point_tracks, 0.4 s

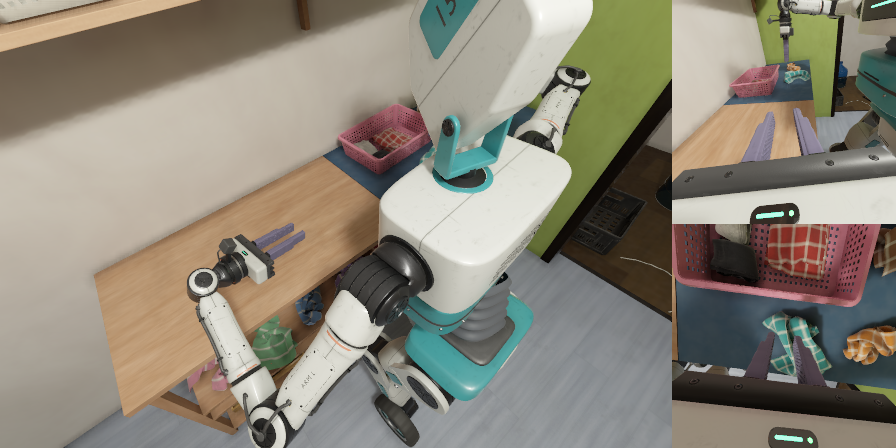R 361 -335 1084, 5 58 81, 77 -54 34, 33. L -109 22 794, 67 -42 61, 74 47 -49, 33. Base. Camera 773, -9 -66 -75
0: (442.9, 99.6, 0.987)
1: (430.1, 133.3, 1.075)
2: (439.7, 127.0, 1.093)
10: (256.2, 253.1, 0.721)
11: (300.7, 236.1, 0.782)
12: (287.4, 226.5, 0.807)
base: (0.000, 0.000, 0.000)

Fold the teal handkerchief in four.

0: (447.7, 105.0, 0.985)
1: (432.9, 137.8, 1.075)
2: (446.2, 133.6, 1.085)
